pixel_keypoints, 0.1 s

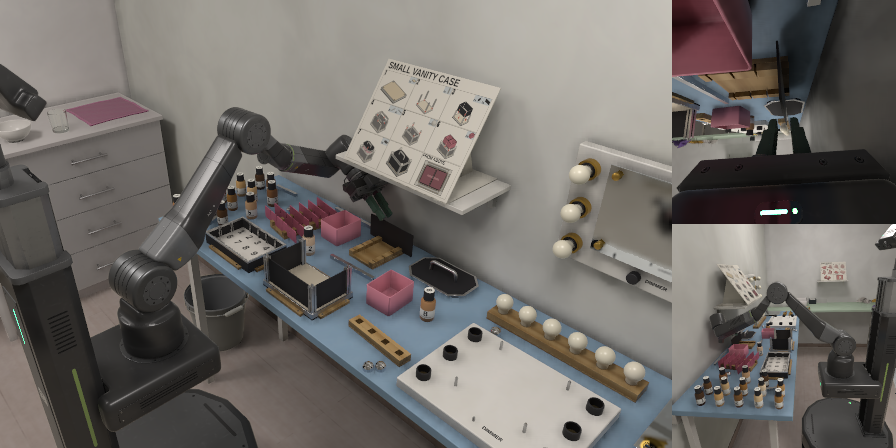R 137 -28 1666, 51 83 -23, 76 -32 56, 18. Base. Camera 908, 0 -87 -50

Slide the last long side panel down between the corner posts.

R525441505542495505552489505
